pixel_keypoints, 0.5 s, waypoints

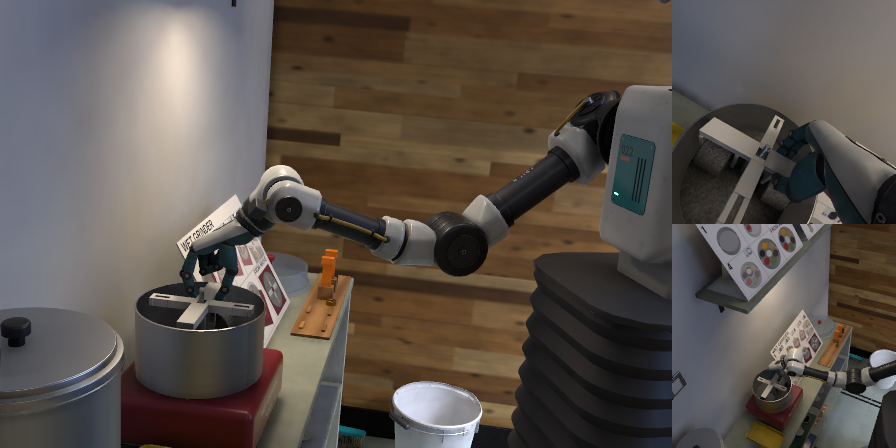R -220 121 1264, -13 98 12, -99 -14 8, 23, tips 14 28 124, 23 66 125, 6 66 125, -10 42 56, -22 42 51. Base. Camera 692, 8 -96 -27

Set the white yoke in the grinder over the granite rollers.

R379508502380612502364609501t499500500i500500501m500499500r500500500l501499501 B500500500
